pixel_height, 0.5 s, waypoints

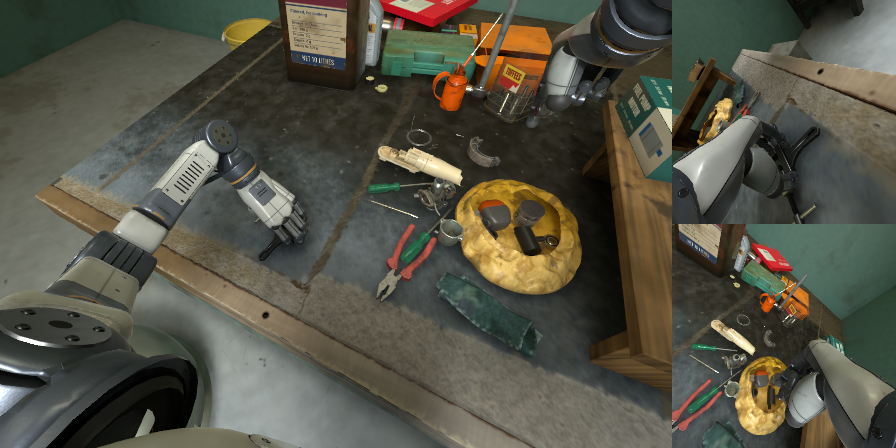R 252 237 341, 0 100 0, 41 0 91, 0, tips 21 44 81, 17 48 125, 6 44 75, -10 40 66, -22 39 59. L -118 541 382, 12 98 13, -74 0 67, 43, tips 16 -20 124, 21 -72 125, 3 -86 125, -13 -84 122, -28 -75 109. Camera 557, 0 80 60, 100 0 0

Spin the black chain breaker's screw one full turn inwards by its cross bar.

R533118320t500500500i500500500m500500500r500500501l500500500 L279224043500500500485t503464488i499525493m501513498r500505500l501502500
